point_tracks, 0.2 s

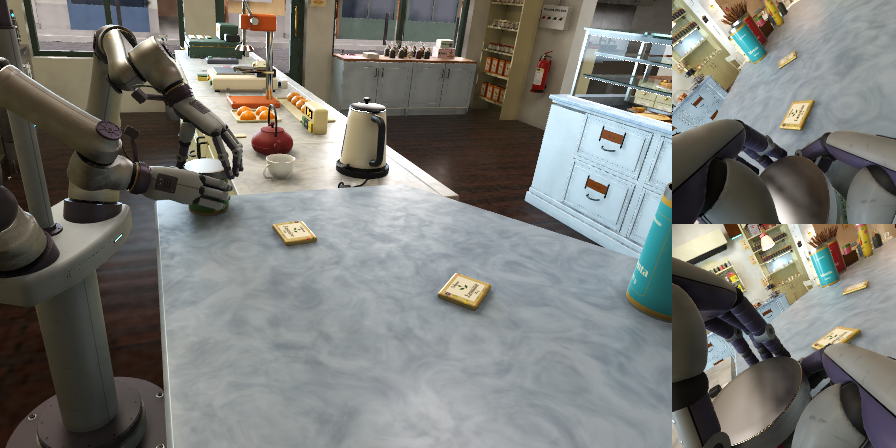R -290 -81 1113, 26 9 96, 94 20 -27, 80, tips 18 3 137, 27 100 139, 5 100 138, -16 99 134. L -287 -124 1095, -6 90 43, -97 -16 20, 106, tips 17 12 136, 28 -115 137, 5 -116 138, -18 -116 134. Camera 1473, 6 -90 -43
0: (175.9, 177.7, 0.997)
1: (186.9, 183.1, 1.127)
2: (225.8, 191.2, 1.099)
3: (0.018, 0.003, 0.137)
4: (0.027, 0.100, 0.139)
5: (0.005, 0.100, 0.138)
6: (-0.016, 0.099, 0.134)
10: (202.2, 112.9, 1.043)
11: (179.7, 163.0, 1.108)
12: (231.6, 170.8, 1.083)
13: (0.017, 0.012, 0.136)
14: (0.028, -0.115, 0.137)
15: (0.005, -0.116, 0.138)
16: (-0.018, -0.116, 0.134)

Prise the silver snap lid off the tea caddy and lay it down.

0: (175.9, 178.3, 0.998)
1: (189.7, 184.2, 1.125)
2: (222.8, 191.1, 1.102)
3: (0.014, 0.033, 0.135)
4: (0.027, 0.086, 0.139)
5: (0.005, 0.091, 0.137)
6: (-0.016, 0.094, 0.134)
10: (202.2, 112.7, 1.043)
11: (181.3, 163.1, 1.107)
12: (229.9, 170.4, 1.084)
13: (0.017, 0.004, 0.137)
14: (0.027, -0.106, 0.138)
15: (0.005, -0.106, 0.138)
16: (-0.017, -0.106, 0.134)
